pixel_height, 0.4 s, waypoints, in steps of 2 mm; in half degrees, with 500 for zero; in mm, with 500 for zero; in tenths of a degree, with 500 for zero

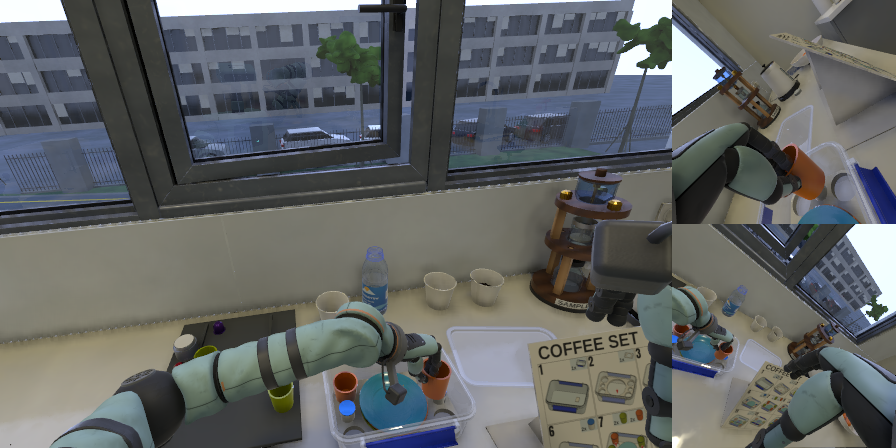R 185 182 151, 0 100 0, 38 0 93, 81, tips 13 -10 103, 18 89 104, 3 90 105. L 138 493 392, 21 98 6, -85 22 -48, 0, tips 13 -32 104, 18 -44 105, 3 -44 105. Base. Camera 1394, -2 43 90, 100 5 0

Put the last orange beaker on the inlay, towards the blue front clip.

R628358606 L441376450501510500501t501489496i499507497m500504498 B500500500
